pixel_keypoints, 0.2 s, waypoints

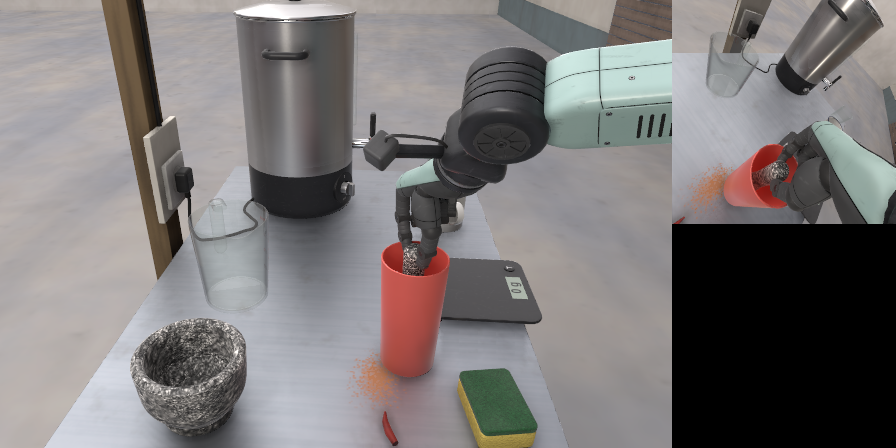R 98 33 628, 0 88 48, -28 -46 85, 10, tips 15 29 124, 18 65 126, 7 44 63, -10 41 57, -22 41 51. Camera 504, 0 -88 -48

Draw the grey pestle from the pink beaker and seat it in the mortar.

R592321449586479460579467447t503526491i501476491m500501499r501500500l500500500
